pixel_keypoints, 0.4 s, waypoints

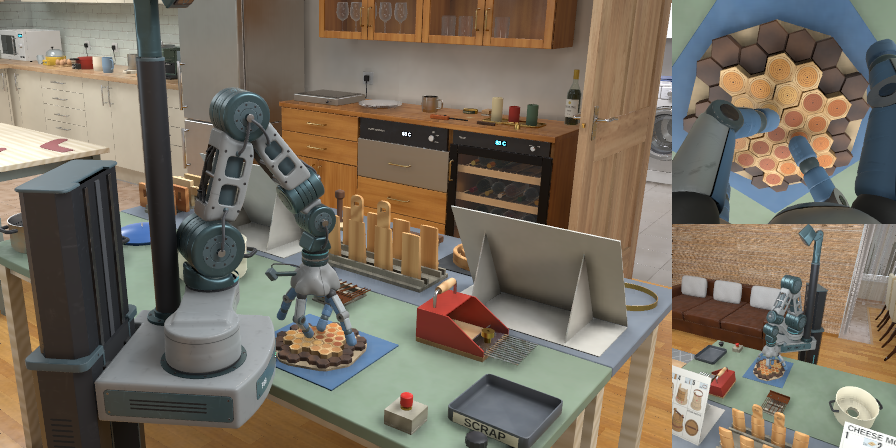R -48 236 1598, -1 95 30, 62 -23 75, 21, tips 0 -19 157, 103 0 153, 0 20 158, -103 0 153. Base. Camera 765, 0 -95 -31

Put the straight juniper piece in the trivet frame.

R478571497467653488489635506t500478500i517500488m500521500r482500487 B500500500
